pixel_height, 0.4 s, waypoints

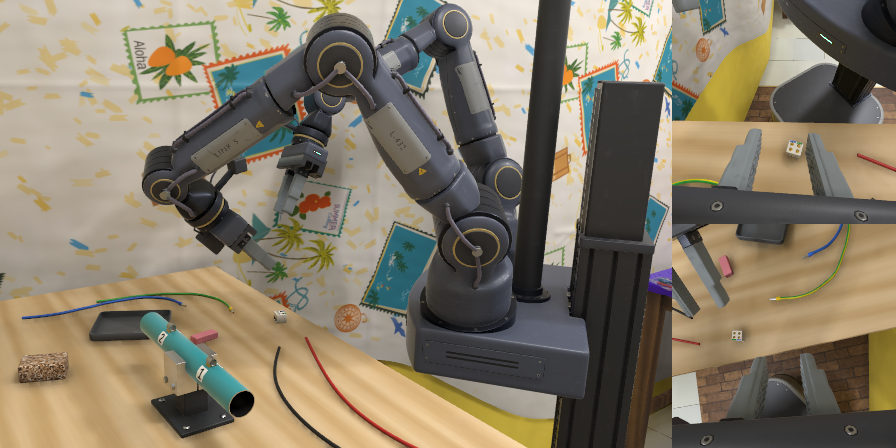R -89 257 1200, -31 88 -37, -47 19 86, 28. L -117 314 1056, 57 68 45, 56 8 -83, 38. Camera 432, 1 23 97, 100 -3 0

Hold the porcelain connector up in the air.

R280209170518473505500 L266282072491528497500
